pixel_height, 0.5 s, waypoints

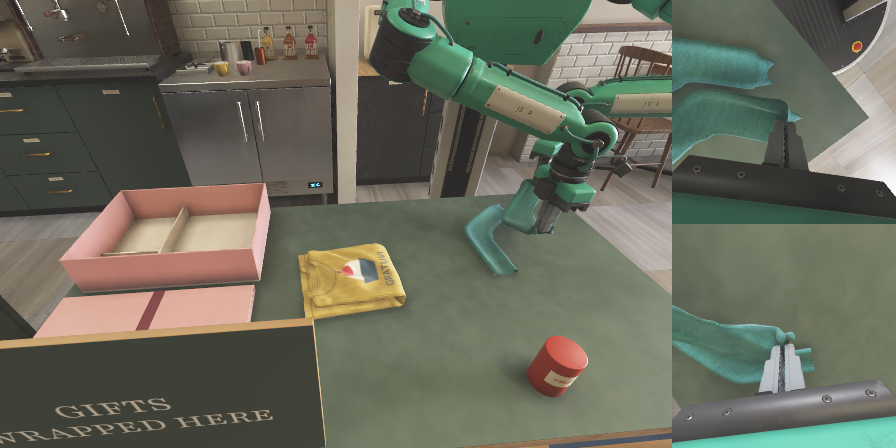R 449 437 558, -1 100 1, 9 1 -100, 4. L 536 437 754, 1 100 1, 78 -1 63, 2. Base. Camera 541, -1 61 79, 100 2 0

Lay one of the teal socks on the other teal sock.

R496227099501497501501 L497181099500495500501 B500500500
